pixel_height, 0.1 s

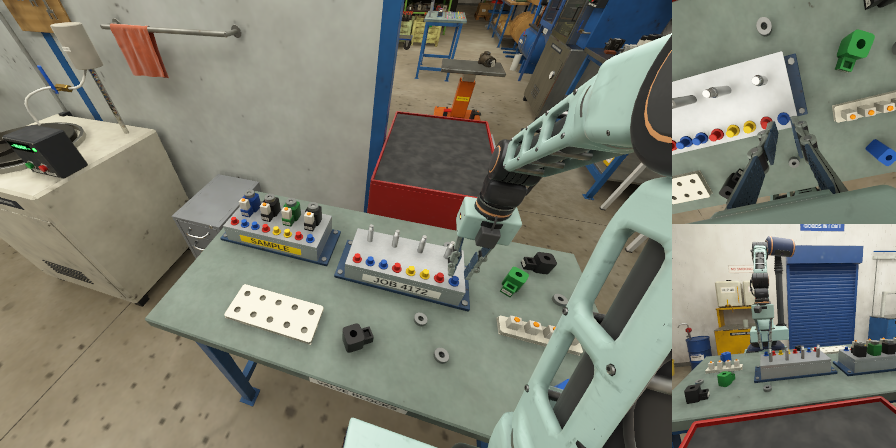R 291 511 383, 0 100 0, 96 0 -28, 25. Base. Head 17 44. Camera 640, 0 69 72, 100 0 0

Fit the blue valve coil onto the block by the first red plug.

R469270140500493500534 B500500500
